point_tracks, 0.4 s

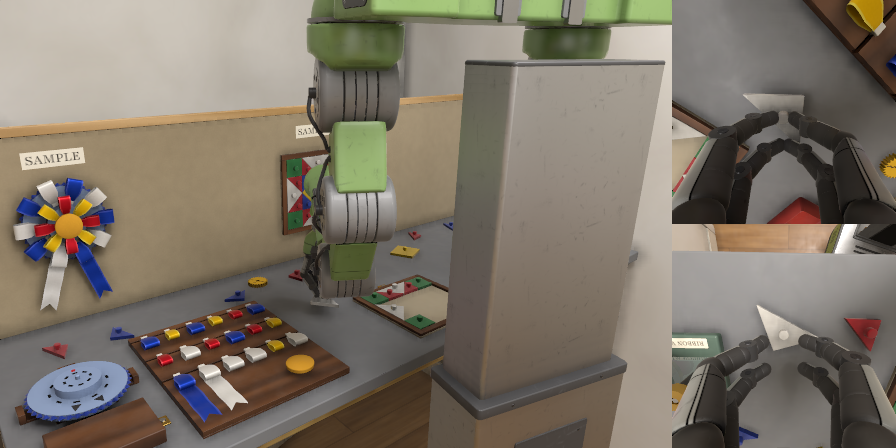R 464 106 1436, 0 95 31, -76 20 -62, 32, tips 18 -24 146, 18 24 146, -18 24 147, -18 -24 147. L -28 154 1273, -2 95 31, -97 -9 24, 8, tips 18 11 146, 18 -13 145, -18 -5 147, -18 6 146. Base. Camera 1452, 0 -95 -31
0: (514.7, 219.9, 1.399)
1: (515.3, 260.6, 1.452)
2: (504.4, 265.4, 1.420)
3: (0.018, -0.024, 0.146)
4: (0.018, 0.024, 0.146)
5: (-0.018, 0.024, 0.147)
6: (-0.018, -0.024, 0.147)
10: (323.6, 240.4, 1.236)
11: (317.4, 287.7, 1.277)
12: (328.9, 289.2, 1.270)
13: (0.018, 0.011, 0.146)
14: (0.018, -0.013, 0.145)
15: (-0.018, -0.005, 0.147)
16: (-0.018, 0.006, 0.146)
base: (0.000, 0.000, 0.000)

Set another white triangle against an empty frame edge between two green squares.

0: (514.9, 219.9, 1.399)
1: (515.4, 260.7, 1.452)
2: (504.4, 265.4, 1.420)
5: (-0.018, 0.024, 0.146)
6: (-0.018, -0.024, 0.146)
10: (361.8, 225.1, 1.255)
11: (356.8, 272.6, 1.293)
12: (365.0, 273.3, 1.289)
13: (0.018, 0.001, 0.142)
14: (0.018, 0.001, 0.139)
15: (-0.018, 0.012, 0.138)
16: (-0.018, -0.011, 0.138)
